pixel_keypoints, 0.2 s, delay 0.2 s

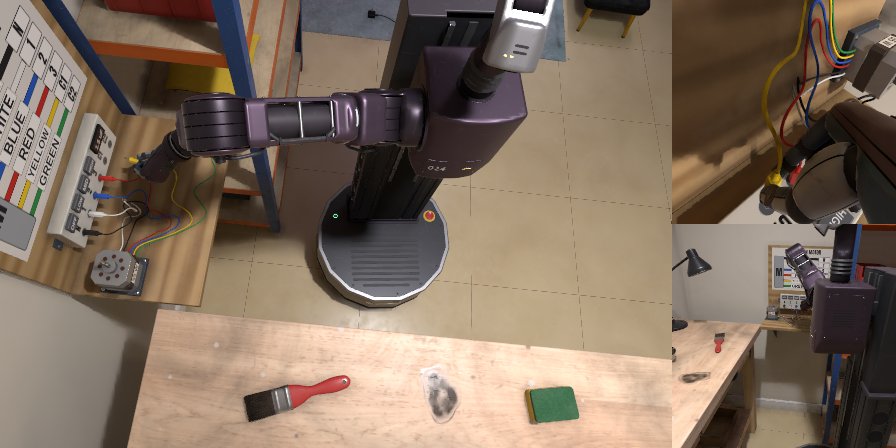R -434 -136 994, -86 -25 45, -23 97 10, 1, tips 13 29 104, 13 48 106, 5 37 55, -8 35 48, -18 34 44. Base. Camera 998, 6 -32 -94

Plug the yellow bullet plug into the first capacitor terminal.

R329420503292405502291414501t500507499i501494498m500500500r500500500l500500500 B500500500
